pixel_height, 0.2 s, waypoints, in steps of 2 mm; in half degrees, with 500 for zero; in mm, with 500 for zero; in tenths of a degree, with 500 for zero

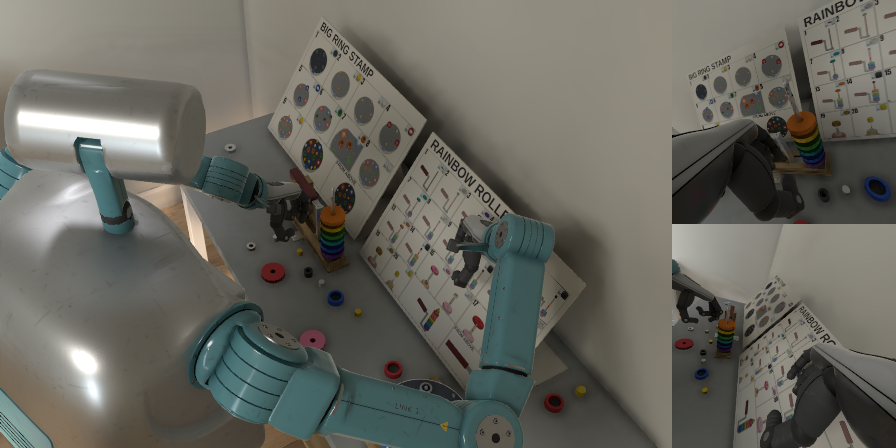R 209 973 844, -31 95 4, 11 0 99, 32, tips 16 14 109, 15 80 109, 7 44 74. L -65 1073 1014, 27 95 -15, -48 -1 -88, 14, tips 17 -26 106, 17 -66 108, 6 -43 74. Base. Camera 1975, 1 72 69, 100 -1 0

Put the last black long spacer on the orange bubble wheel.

R455263501500498500501t500500500i501500500m500499499 L299240441500483500499t500500500i500502499m501500500 B500500500
